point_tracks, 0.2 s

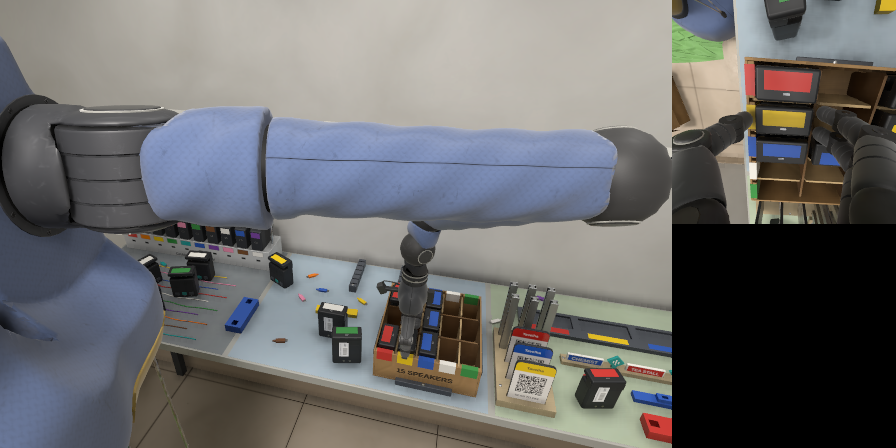R 182 281 1102, 0 86 51, 26 -49 83, 83, tips 0 -53 177, 15 52 178, -15 52 178. Base. Camera 923, -1 -86 -51
0: (411.2, 297.5, 1.040)
1: (404.5, 349.2, 1.059)
2: (409.7, 320.4, 1.144)
3: (0.000, -0.053, 0.177)
4: (0.015, 0.052, 0.178)
5: (-0.015, 0.052, 0.178)
base: (0.000, 0.000, 0.000)

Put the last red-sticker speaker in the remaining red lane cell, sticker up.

0: (411.2, 297.6, 1.040)
1: (404.4, 349.6, 1.058)
2: (409.7, 320.2, 1.145)
3: (0.000, -0.054, 0.177)
4: (0.015, 0.054, 0.178)
5: (-0.015, 0.053, 0.178)
